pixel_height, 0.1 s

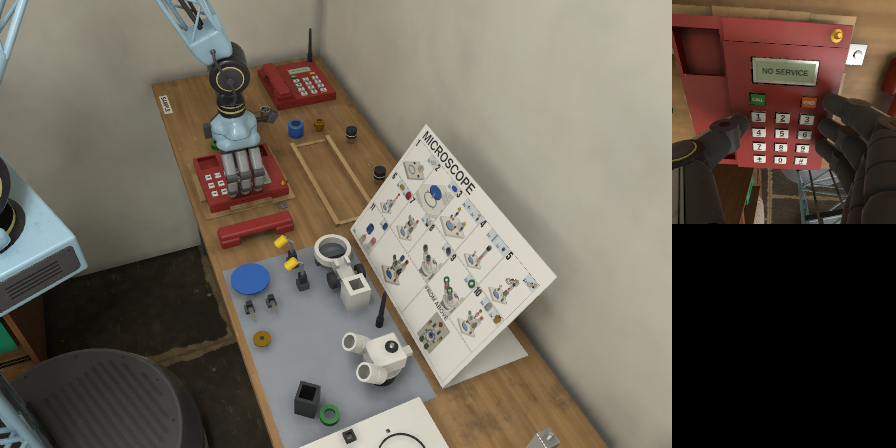R -188 875 989, 0 100 1, 39 1 -92, 81, tips 0 -53 176, 30 51 178, 0 51 178, -30 52 178. Base. Camera 933, 4 72 69, 100 -5 0

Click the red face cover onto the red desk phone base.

R237173055500500500501t500499500i500500500m500500500r500500500 B500500500
